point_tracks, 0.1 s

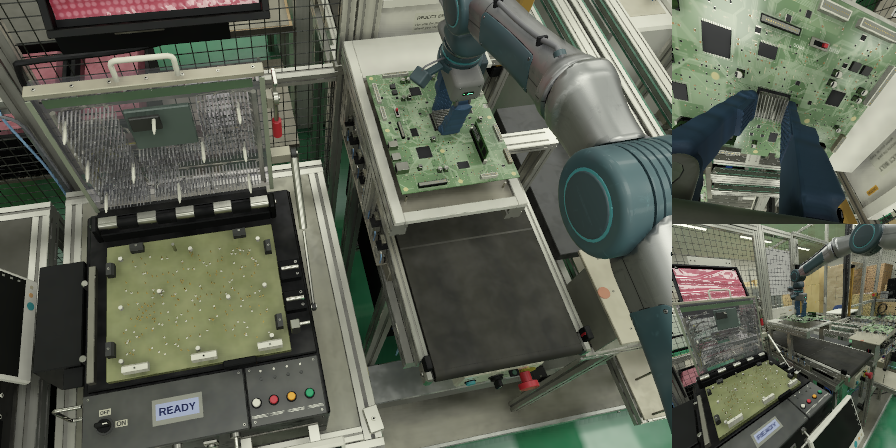R 192 -208 985, -1 39 92, -19 -90 38, 33. Camera 1841, 5 -49 -87
0: (456.0, 64.0, 0.874)
1: (445.6, 120.1, 0.975)
2: (437.8, 95.8, 0.995)

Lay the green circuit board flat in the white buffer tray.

0: (457.1, 62.9, 0.878)
1: (444.3, 111.4, 0.984)
2: (441.1, 101.7, 0.992)
